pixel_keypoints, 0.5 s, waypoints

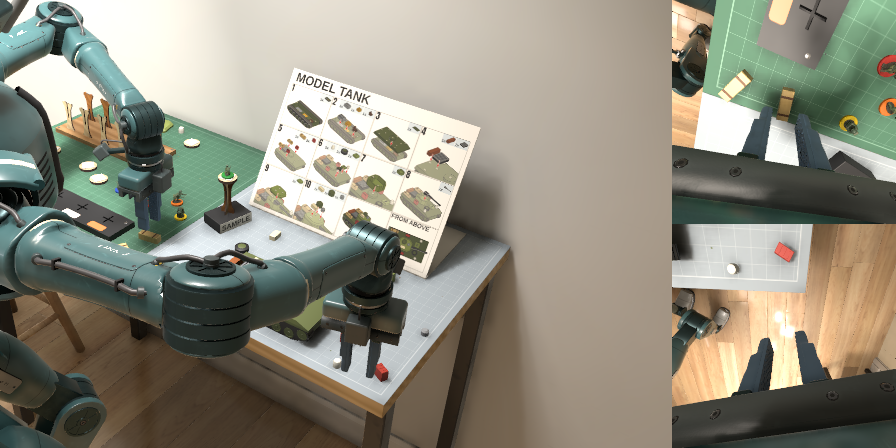R 33 205 1119, -6 83 55, 96 21 -20, 26. L -359 -10 1475, -8 83 55, 39 -48 78, 27. Base. Camera 888, 7 -83 -56

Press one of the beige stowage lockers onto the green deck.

R529613500 L309408501320481501306498501 B500500500
